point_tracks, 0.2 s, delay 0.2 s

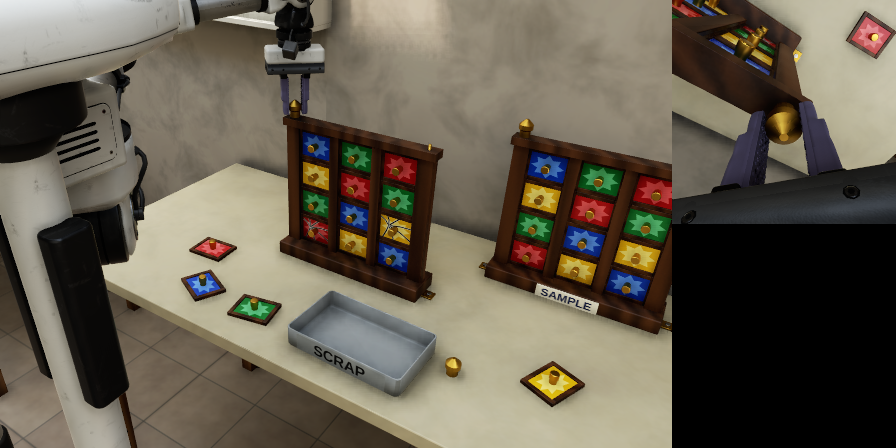R -83 -236 1170, -2 87 49, -98 8 -19, 26. Base. Camera 697, 2 -87 -49
0: (293.3, 45.8, 1.111)
1: (305.3, 105.9, 1.174)
2: (282.9, 106.9, 1.165)
base: (0.000, 0.000, 0.000)

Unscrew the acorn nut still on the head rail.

0: (293.3, 45.8, 1.112)
1: (296.6, 105.2, 1.178)
2: (291.6, 107.8, 1.162)
